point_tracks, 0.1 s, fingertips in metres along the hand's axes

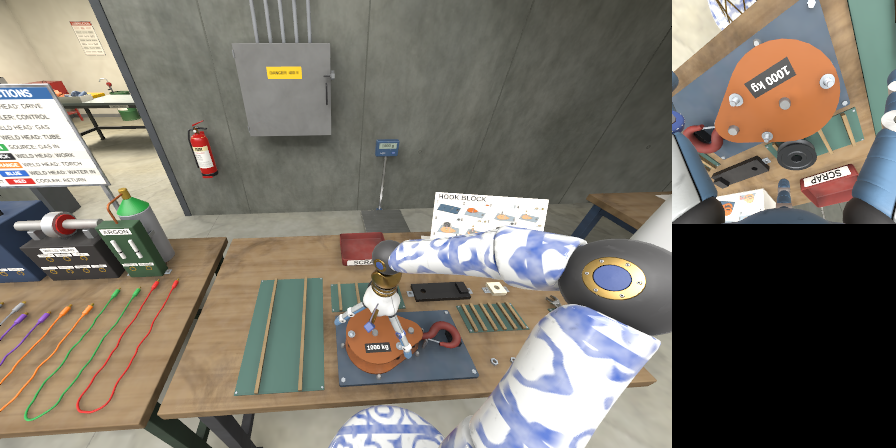R 114 272 676, 0 80 60, -55 -50 67, 142, tips 0 -109 127, 95 55 129, -95 55 129. Base. Camera 743, 0 -80 -60
0: (381.4, 294.4, 0.604)
1: (397.5, 346.3, 0.621)
2: (358.4, 300.6, 0.730)
3 thumb: (0.000, -0.109, 0.127)
4 index: (0.095, 0.055, 0.129)
5 middle: (-0.095, 0.055, 0.129)
base: (0.000, 0.000, 0.000)

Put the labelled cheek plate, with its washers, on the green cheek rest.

0: (381.2, 295.2, 0.606)
1: (397.3, 346.9, 0.623)
2: (358.3, 301.3, 0.732)
3 thumb: (0.000, -0.110, 0.127)
4 index: (0.096, 0.055, 0.129)
